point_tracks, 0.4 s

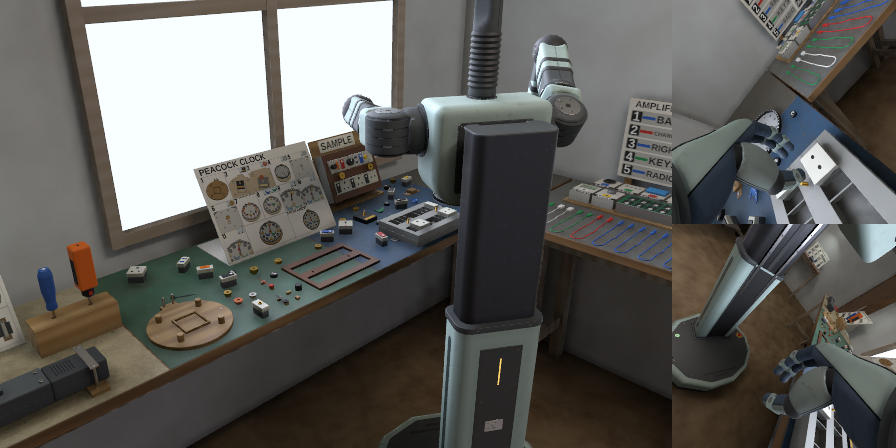R 483 -37 1775, 2 92 40, -76 27 -59, 25, tips 12 20 105, 20 58 106, 6 58 106, -8 34 56. L 356 -100 1930, 4 92 39, -73 29 -62, 24, tips 13 -21 104, 20 -58 105, 5 -58 106, -8 -34 56. Base. Camera 800, -2 -92 -40
0: (499.7, 172.7, 1.727)
1: (500.4, 208.8, 1.788)
2: (491.5, 212.7, 1.762)
3: (0.012, 0.020, 0.105)
4: (0.020, 0.058, 0.106)
5: (0.006, 0.058, 0.106)
6: (-0.008, 0.034, 0.056)
10: (445.3, 156.9, 1.884)
11: (439.8, 194.2, 1.916)
12: (448.1, 190.6, 1.944)
13: (0.013, -0.021, 0.104)
14: (0.020, -0.058, 0.105)
15: (0.005, -0.058, 0.106)
16: (-0.008, -0.034, 0.056)
base: (0.000, 0.000, 0.000)

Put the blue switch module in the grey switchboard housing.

0: (499.1, 172.7, 1.728)
1: (499.9, 208.7, 1.789)
2: (490.9, 212.7, 1.762)
3: (0.012, 0.021, 0.105)
10: (444.7, 157.1, 1.885)
11: (439.3, 194.3, 1.917)
12: (447.6, 190.7, 1.945)
13: (0.013, -0.020, 0.105)
16: (-0.008, -0.033, 0.055)
base: (0.005, 0.002, 0.142)
